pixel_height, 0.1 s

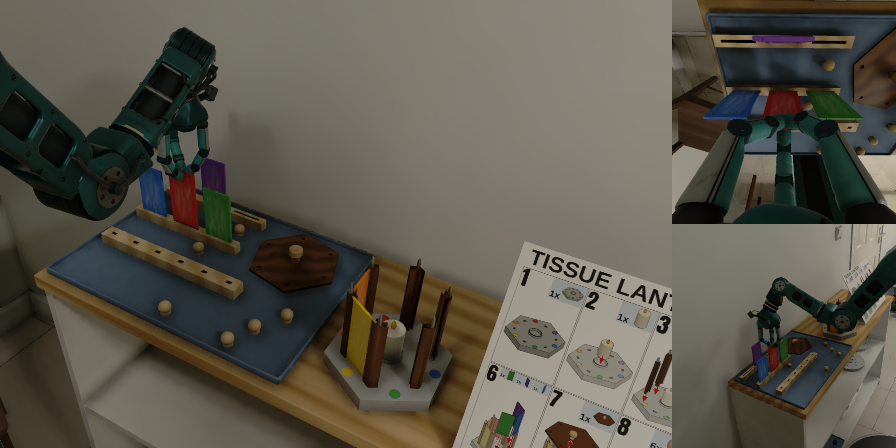R -241 521 890, -1 100 -2, 55 -1 -84, 0, tips 0 -5 151, 5 3 151, -10 6 152. Base. Camera 668, 4 57 82, 100 -8 0

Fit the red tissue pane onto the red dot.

R192156171503484495546t500531476i464479461m539477461 B500500500
